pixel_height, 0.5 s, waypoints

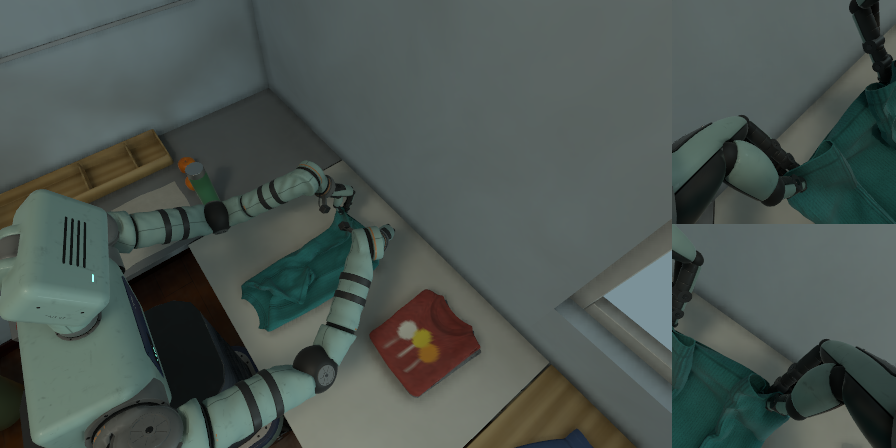R 90 870 527, -17 96 22, 80 0 61, 0, tips 11 30 105, 17 39 104, 3 41 106. L 4 871 642, 6 99 -8, -84 1 -54, 1, tips 14 -23 104, 18 -37 104, 3 -36 104. Base. Camera 980, -2 83 56, 100 3 0

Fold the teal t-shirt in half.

R363242148503500497501t503519492i499489495m501493496 L332208147502500497499t501484495i498509495m501503498 B501500500
